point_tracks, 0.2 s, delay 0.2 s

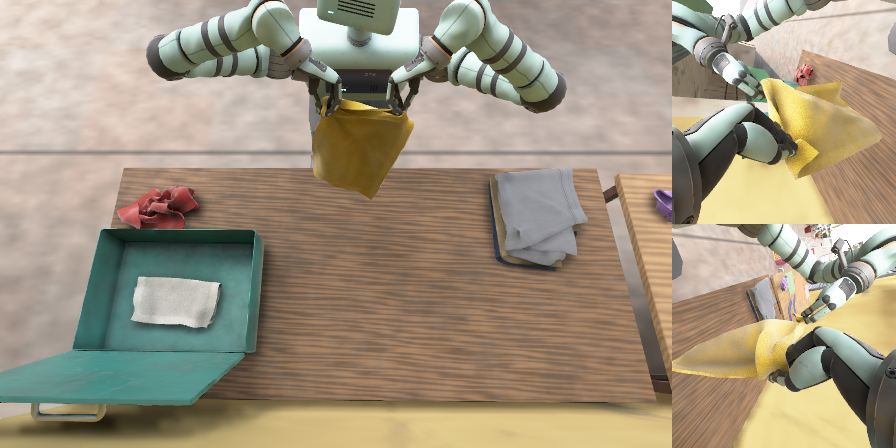R -23 -252 796, 0 76 65, 100 1 -2, 0, tips 13 29 105, 18 42 105, 3 42 105. L 143 -252 795, 1 76 65, 100 -2 1, 0, tips 10 -34 104, 17 -34 102, 4 -43 105. Base. Camera 1135, -1 -33 -94
0: (323.5, 50.0, 0.718)
1: (320.2, 108.4, 0.796)
2: (329.3, 108.5, 0.796)
3: (0.013, 0.029, 0.105)
4: (0.018, 0.042, 0.105)
5: (0.003, 0.042, 0.105)
10: (406.8, 49.7, 0.716)
11: (404.6, 108.1, 0.795)
12: (395.5, 108.3, 0.795)
13: (0.010, -0.034, 0.104)
14: (0.017, -0.034, 0.102)
15: (0.004, -0.043, 0.105)
base: (0.000, 0.000, 0.000)

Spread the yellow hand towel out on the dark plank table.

0: (322.5, 50.0, 0.718)
1: (319.5, 108.4, 0.796)
2: (328.6, 108.4, 0.796)
3: (0.017, 0.064, 0.085)
4: (0.015, 0.018, 0.091)
5: (0.004, 0.030, 0.098)
10: (406.2, 49.8, 0.716)
11: (404.2, 108.2, 0.795)
12: (395.1, 108.4, 0.795)
13: (0.017, -0.067, 0.085)
14: (0.015, -0.019, 0.092)
15: (0.004, -0.031, 0.098)
base: (0.011, 0.069, 0.000)
